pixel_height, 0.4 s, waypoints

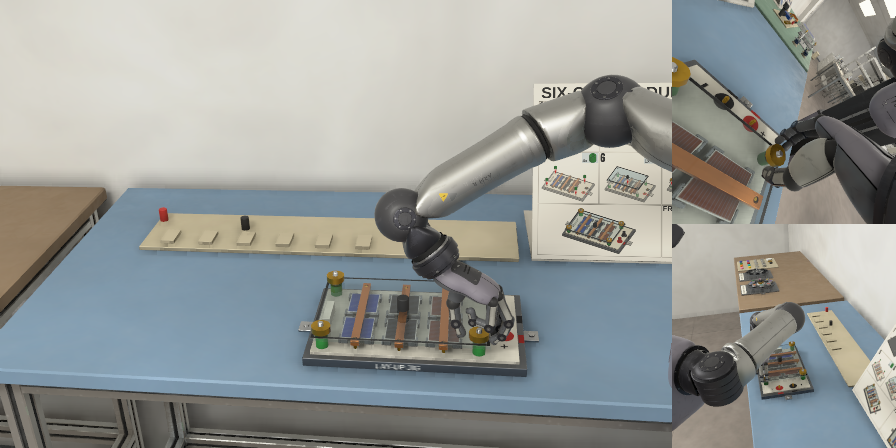R 163 639 925, 3 100 -1, 95 -3 -31, 32, tips 12 17 104, 20 61 105, 5 62 105, -8 34 55. Base. Camera 694, -2 45 89, 100 5 0

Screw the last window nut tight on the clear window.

R479332053500500500476t500506500i500491500m500491500r500500500 B500500500
